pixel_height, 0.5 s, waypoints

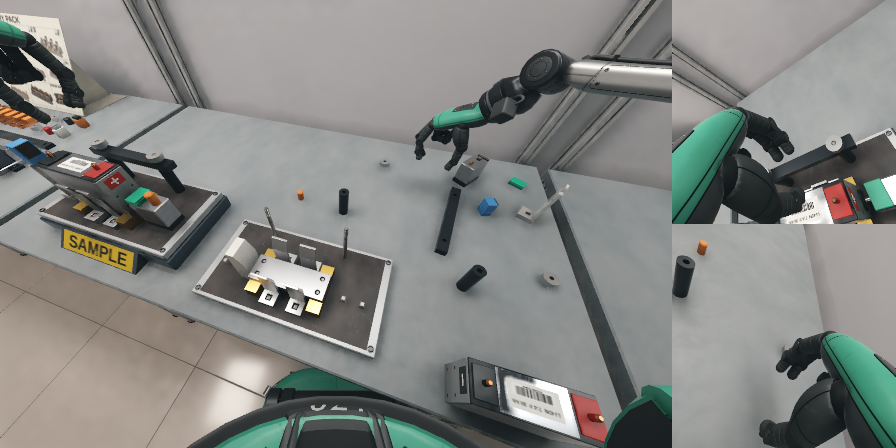R 233 322 445, 0 100 0, -75 0 67, 54, tips 15 13 124, 24 81 125, 6 82 125, -10 41 66, -21 39 60. L -436 162 359, 0 100 0, -17 0 -98, 36, tips 15 -21 124, 24 -72 125, 7 -72 126, -10 -40 66, -22 -39 59. Base. Head 0 45. Camera 436, 0 79 61, 100 0 0

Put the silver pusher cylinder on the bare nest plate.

R481150095499527499499t500499500i500500500m500500500l500500500 L054105274500500500499t500500500i500500500m500499500r500500500l501500499
